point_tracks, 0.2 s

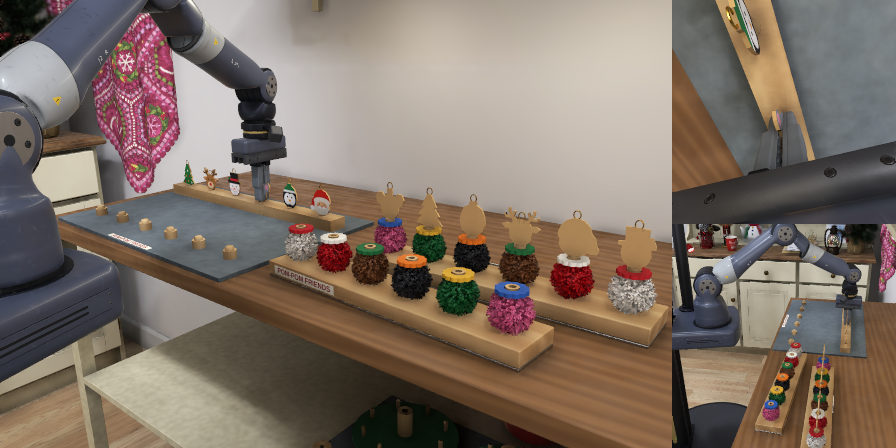R -157 -63 1269, 2 96 28, -67 22 -71, 2. Base. Camera 348, -3 -96 -29
0: (257.7, 136.4, 1.235)
1: (264.7, 192.2, 1.277)
2: (256.7, 194.2, 1.261)
base: (0.000, 0.000, 0.000)

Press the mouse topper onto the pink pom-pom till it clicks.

0: (257.5, 131.5, 1.232)
1: (264.2, 187.7, 1.273)
2: (257.0, 189.5, 1.259)
